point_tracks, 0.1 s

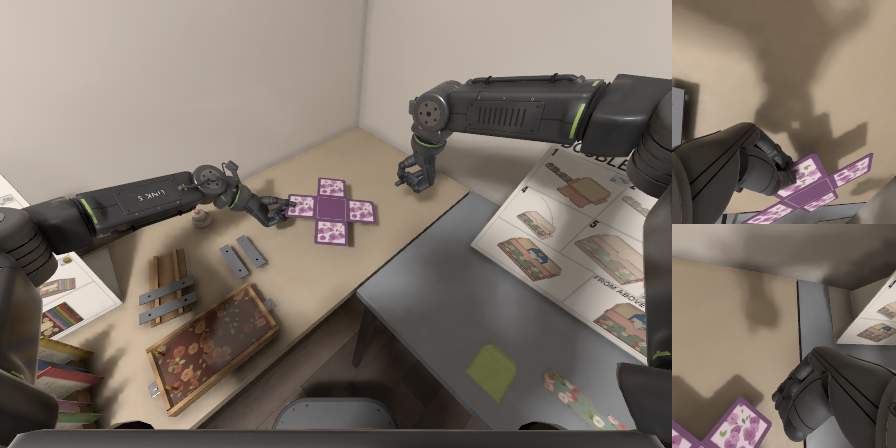R 153 -96 598, -60 48 64, 80 36 48, 0, tips 18 36 69, 15 36 103, 5 36 63, -8 33 56, -19 32 50. L -113 -46 639, 97 -13 21, 6 -69 -72, 0, tips 12 -33 105, 20 -41 105, 4 -42 105, -9 -36 47, -18 -35 43. Base. Head 0 50. Camera 533, 0 -64 -77
0: (442.2, 150.3, 0.521)
1: (395.6, 181.5, 0.593)
2: (401.2, 185.1, 0.602)
3: (0.018, 0.036, 0.069)
4: (0.015, 0.036, 0.103)
5: (0.005, 0.036, 0.063)
6: (-0.008, 0.033, 0.056)
7: (-0.019, 0.032, 0.050)
10: (242.3, 210.7, 0.614)
11: (290.9, 202.4, 0.632)
12: (291.4, 208.2, 0.646)
13: (0.012, -0.033, 0.105)
14: (0.020, -0.041, 0.105)
15: (0.004, -0.042, 0.105)
16: (-0.009, -0.036, 0.047)
17: (-0.018, -0.035, 0.043)
base: (0.000, 0.000, 0.000)
head: (0.002, 0.874)

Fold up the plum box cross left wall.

0: (430.2, 154.6, 0.529)
1: (385.6, 184.9, 0.601)
2: (391.3, 188.4, 0.611)
3: (0.018, 0.037, 0.068)
4: (0.015, 0.038, 0.103)
6: (-0.009, 0.033, 0.056)
7: (-0.018, 0.033, 0.051)
10: (243.9, 213.1, 0.619)
11: (292.4, 207.5, 0.645)
12: (292.2, 213.1, 0.659)
13: (0.014, -0.052, 0.097)
14: (0.017, -0.032, 0.102)
15: (0.005, -0.036, 0.102)
